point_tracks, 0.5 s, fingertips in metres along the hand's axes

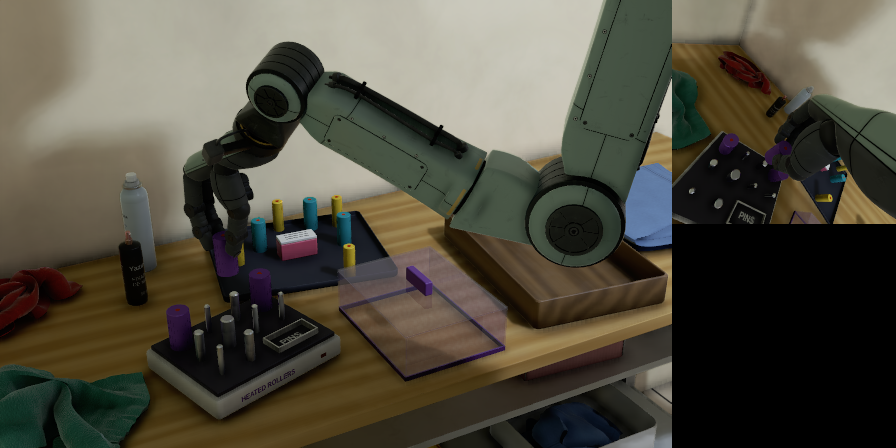R -145 19 1179, 3 90 44, -67 -31 67, 19, tips 19 37 148, 31 73 150, 8 76 150, -13 51 67. Base. Camera 691, -3 -90 -44
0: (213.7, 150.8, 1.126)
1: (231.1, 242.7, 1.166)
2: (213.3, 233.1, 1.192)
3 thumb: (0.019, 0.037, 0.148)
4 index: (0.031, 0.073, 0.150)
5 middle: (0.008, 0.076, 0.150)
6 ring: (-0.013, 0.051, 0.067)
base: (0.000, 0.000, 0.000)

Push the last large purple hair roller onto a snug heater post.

0: (212.5, 180.3, 1.078)
1: (227.3, 273.2, 1.122)
2: (216.1, 266.9, 1.138)
3 thumb: (0.022, 0.059, 0.141)
4 index: (0.029, 0.062, 0.146)
5 middle: (0.008, 0.064, 0.145)
